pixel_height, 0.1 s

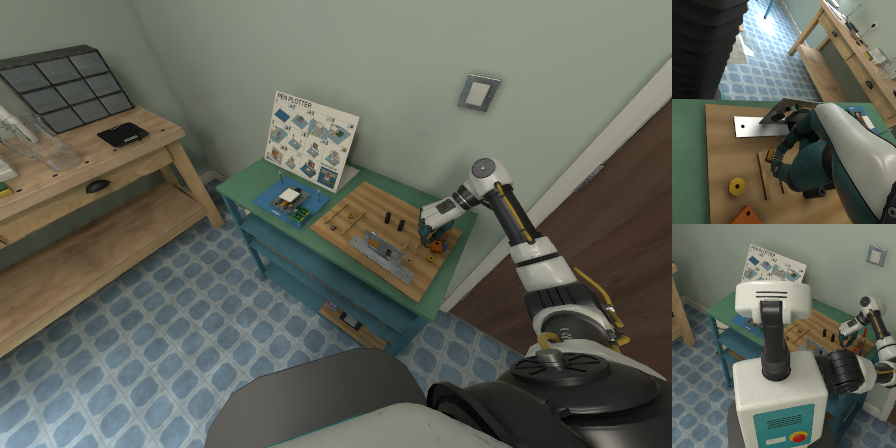R 270 547 402, -6 100 -5, -97 -7 -23, 2, tips 15 34 124, 16 57 125, 7 45 63, -10 43 56, -22 41 51. Base. Head -15 48. Camera 655, 0 76 65, 100 0 0

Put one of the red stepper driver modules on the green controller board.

R425242096500500500498t501509497i501492497m500499500r500499500l501500500 B500500500
